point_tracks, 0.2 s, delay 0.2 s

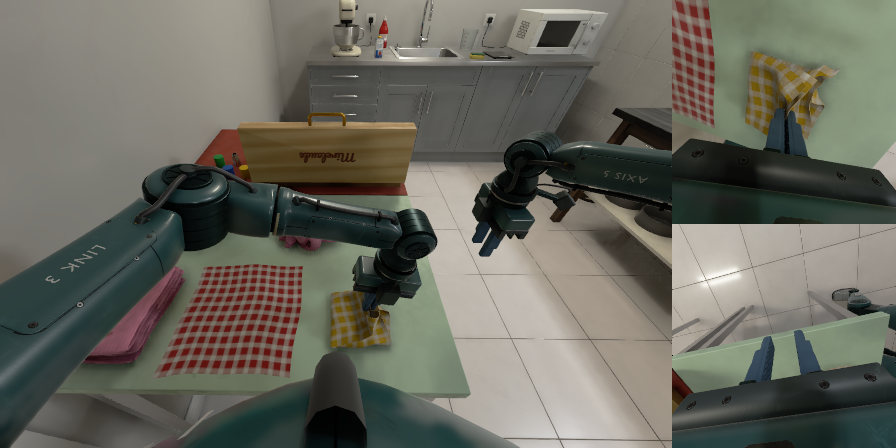R 310 43 551, 0 73 68, -1 68 -73, 28. L 68 164 531, -22 71 66, 97 17 14, 2. Base. Head 0 43. Camera 1349, 0 -73 -68
0: (506.4, 198.3, 0.469)
1: (476.8, 235.1, 0.568)
2: (485.9, 252.1, 0.533)
10: (389.4, 268.2, 0.451)
11: (373.4, 304.1, 0.532)
12: (363.0, 302.8, 0.529)
base: (0.000, 0.000, 0.000)
head: (-0.001, 0.752)

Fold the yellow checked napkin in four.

0: (506.4, 198.2, 0.469)
1: (476.7, 235.1, 0.568)
2: (485.9, 252.1, 0.533)
10: (400.5, 276.7, 0.469)
11: (380.6, 309.9, 0.550)
12: (370.0, 308.2, 0.545)
